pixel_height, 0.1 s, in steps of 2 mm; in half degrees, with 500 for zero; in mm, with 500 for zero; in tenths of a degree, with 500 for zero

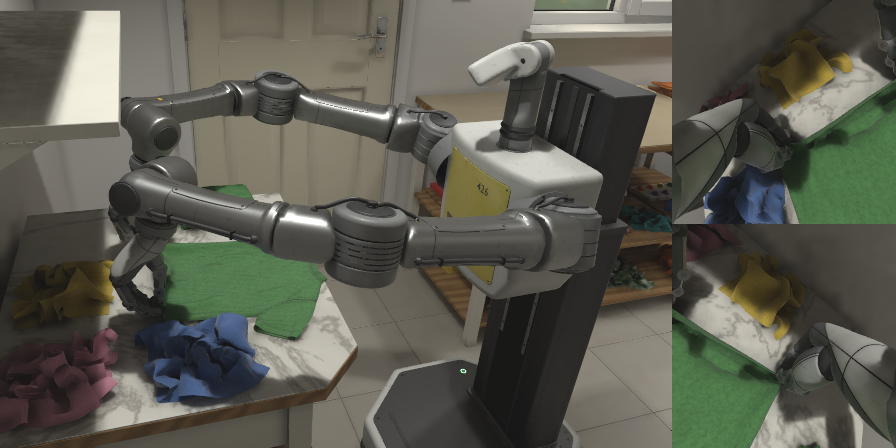R -348 624 1016, 31 94 10, -90 33 -29, 0, tips 19 52 131, 20 61 136, 6 55 133, -11 53 131. L -280 624 822, 31 94 10, 90 -33 29, 0, tips 19 -50 131, 25 -64 136, 7 -57 135, -11 -54 131. Base. Camera 1457, 2 49 87, 100 -5 0

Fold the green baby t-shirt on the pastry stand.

R141243413501500500500t502520489i502478491m500496498 L149304413500500499500t502477488i497522491m500507496r500500500 B500500500
